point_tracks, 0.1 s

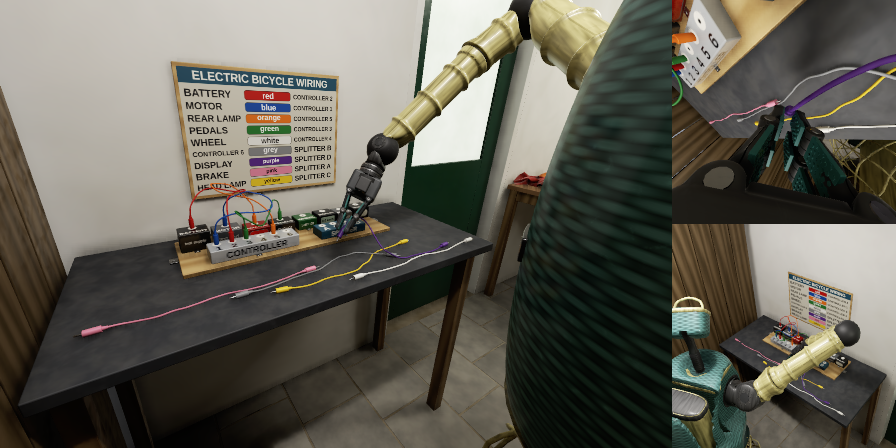R 22 3 796, -45 89 -6, 89 44 -13, 12. Base. Camera 408, 3 -93 -37
0: (363.4, 184.5, 0.803)
1: (337.9, 221.6, 0.797)
2: (348.5, 226.8, 0.794)
base: (0.000, 0.000, 0.000)

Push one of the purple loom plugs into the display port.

0: (364.6, 180.4, 0.810)
1: (344.0, 219.8, 0.813)
2: (350.8, 222.7, 0.814)
